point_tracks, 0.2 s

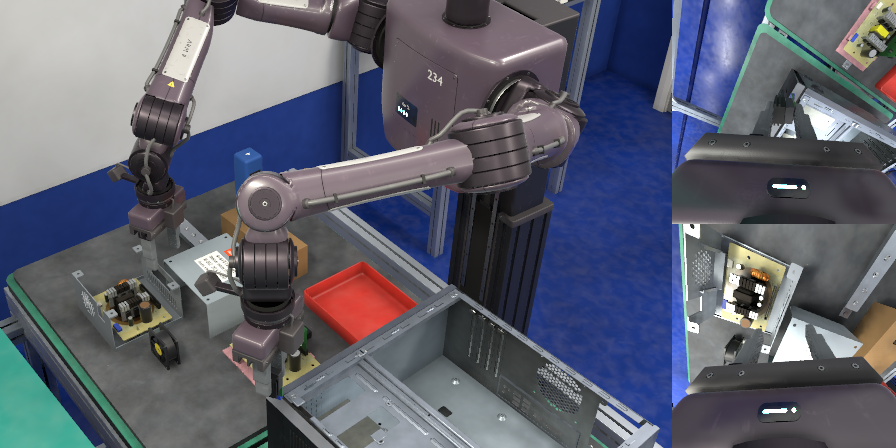R -317 52 1676, -2 79 61, 43 -54 72, 61. L -90 211 1254, -2 79 61, 44 -54 72, 28. Base. Camera 1183, 2 -79 -61
0: (155.5, 198.2, 1.603)
1: (149.4, 263.8, 1.647)
2: (174.4, 238.9, 1.705)
10: (267.3, 312.7, 1.181)
11: (277.8, 365.1, 1.272)
12: (260.7, 388.3, 1.237)
base: (0.000, 0.000, 0.000)

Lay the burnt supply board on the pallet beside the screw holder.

0: (154.0, 197.7, 1.606)
1: (148.1, 263.3, 1.650)
2: (173.1, 238.6, 1.708)
10: (264.7, 310.5, 1.183)
11: (273.5, 366.0, 1.269)
12: (260.6, 383.3, 1.243)
base: (0.001, -0.001, -0.003)
